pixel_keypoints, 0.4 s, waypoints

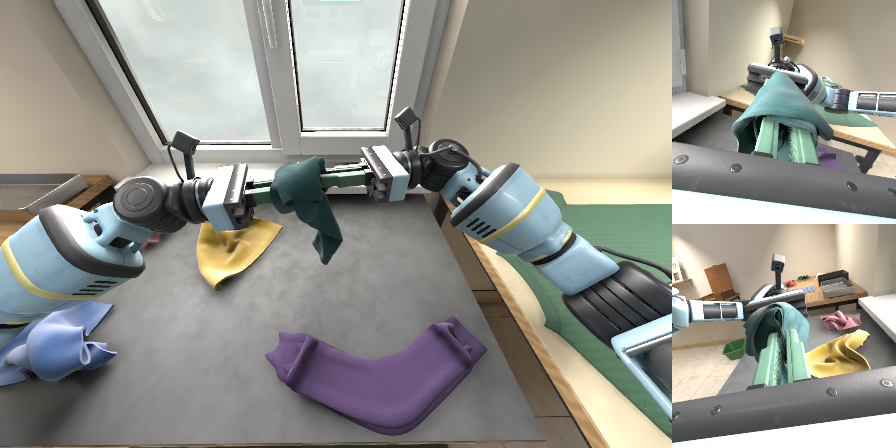R -16 -77 375, -98 13 -13, -18 -67 72, 8. L -67 -60 359, 98 -17 10, 19 66 -73, 12. Base. Head 0 43. Camera 608, 0 -73 -68

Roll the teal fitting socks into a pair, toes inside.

R557420503491435508488426493 L379460497457452495455434505 B499500500
